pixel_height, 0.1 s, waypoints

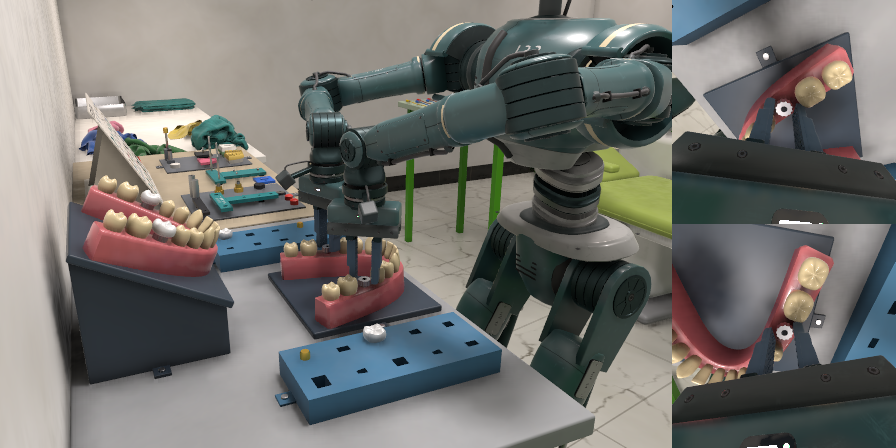R -21 397 1032, -1 100 0, -69 0 72, 24. L 39 398 886, -1 100 -1, -98 0 21, 24. Base. Camera 469, -1 33 94, 100 2 0

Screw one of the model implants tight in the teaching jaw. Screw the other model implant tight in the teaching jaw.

R327241073500515500488 L364274072500515500488 B501500500
